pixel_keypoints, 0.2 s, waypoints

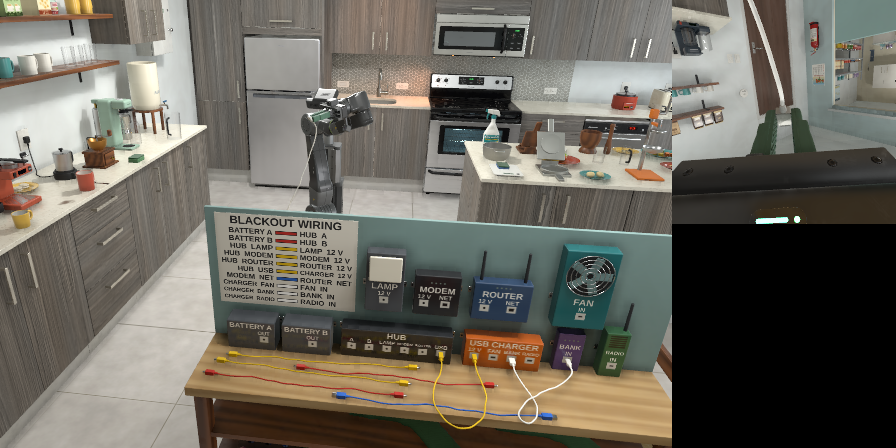R -84 -396 1894, -78 39 -48, 61 32 -72, 16. Base. Camera 983, 2 -92 -40

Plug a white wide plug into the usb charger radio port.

R502328499476341496478342503 B498493507
